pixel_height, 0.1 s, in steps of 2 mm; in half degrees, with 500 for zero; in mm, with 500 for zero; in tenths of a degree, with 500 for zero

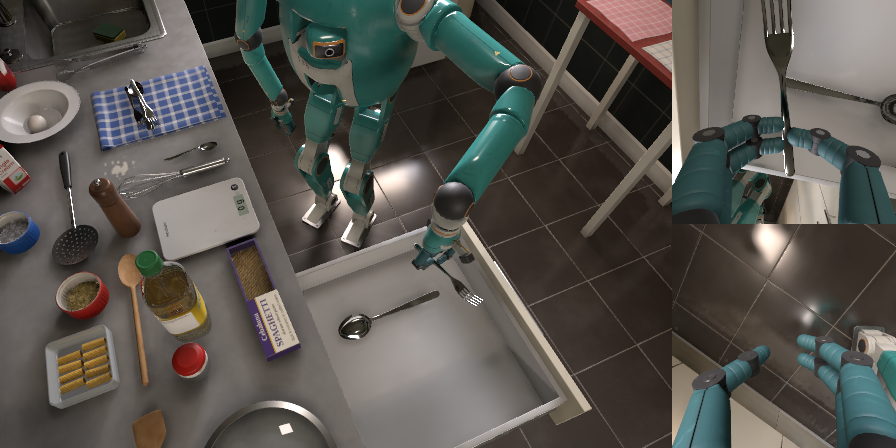R -231 1505 1457, -2 97 22, 86 13 -49, 30, tips 0 -24 146, 12 22 147, -12 22 147. L 220 952 510, 1 100 0, -83 1 -56, 2, tips 0 12 130, 12 -8 131, -12 -6 131. Base. Camera 1832, 0 84 54, 100 0 0

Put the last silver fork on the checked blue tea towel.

R283128164500500500501t500500500i500500500m500500500 L431244461500500500498t500497498i500503499m500503499
